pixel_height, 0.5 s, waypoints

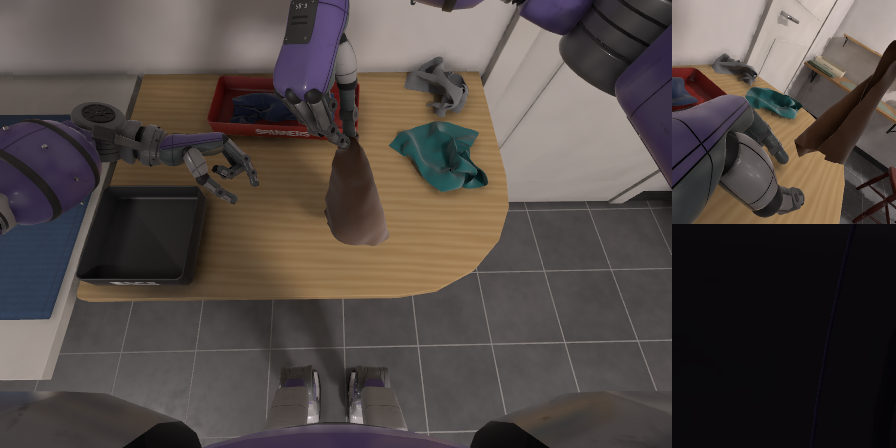R 10 305 249, 32 93 -20, -52 0 -86, 0, tips 15 39 124, 17 53 124, 6 45 63, -10 43 56. L -161 484 283, 62 48 -62, -70 0 -71, 17, tips 15 -24 125, 15 -70 126, 6 -44 75, -10 -40 66. Base. Head 0 66. Camera 639, 0 91 41, 100 0 0

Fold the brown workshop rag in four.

R344138334500466500500t501514495i503487495m500500500r500500501 L254188152495501495499t500499499i500500500m500500500r500500500 B500500500 E500499
